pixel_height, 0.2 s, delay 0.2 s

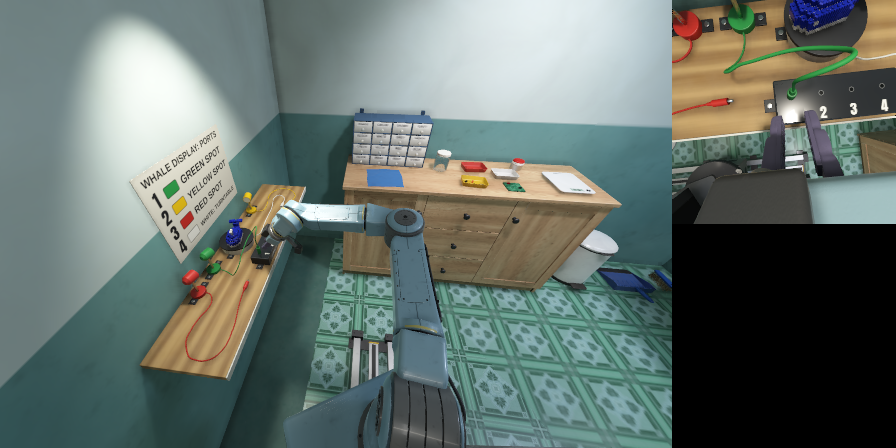R -248 613 610, -61 78 14, 6 -12 99, 21. Base. Head -21 40. Camera 710, 0 65 76, 100 0 0

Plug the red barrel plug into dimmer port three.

R263247102534487499500 B500500500
